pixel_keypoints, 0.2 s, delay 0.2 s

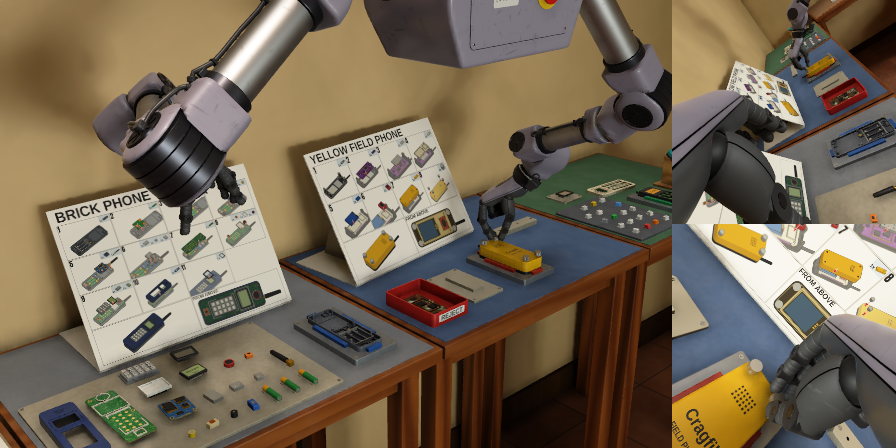R 362 23 1873, 4 94 35, -89 -12 43, 6, tips 15 35 124, 21 57 125, 5 55 125, -12 42 57, -27 39 52. L -209 -20 1387, 17 88 45, -64 45 -63, 96, tips 15 12 123, 26 -105 124, 5 -106 125, -16 -106 122, -40 -102 103. Base. Camera 767, -3 -93 -36

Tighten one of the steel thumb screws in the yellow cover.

R659437500659514499655510502t501510497i499494498m500495498r500501499l500500500 L358383500t500500500m500500500 B500500500
